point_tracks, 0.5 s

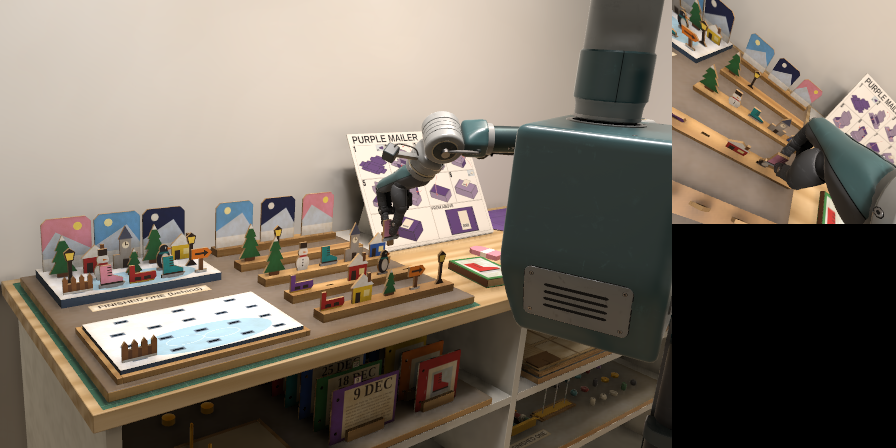R 106 9 1296, -6 96 27, -56 -25 79, 0, tips 15 38 124, 16 52 126, 6 43 66, -9 40 59, -21 40 53. Base. Camera 1280, 6 -96 -27
0: (394.1, 167.3, 1.263)
1: (392.3, 228.7, 1.288)
2: (385.9, 226.0, 1.303)
3: (0.015, 0.038, 0.124)
4: (0.016, 0.052, 0.126)
5: (0.006, 0.043, 0.066)
6: (-0.009, 0.040, 0.059)
7: (-0.021, 0.040, 0.053)
base: (0.000, 0.000, 0.000)

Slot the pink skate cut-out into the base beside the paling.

0: (353.4, 166.0, 1.172)
1: (352.3, 232.1, 1.196)
2: (346.0, 229.2, 1.212)
3: (0.016, 0.049, 0.120)
4: (0.018, 0.040, 0.121)
5: (0.006, 0.044, 0.063)
6: (-0.010, 0.040, 0.057)
7: (-0.021, 0.041, 0.051)
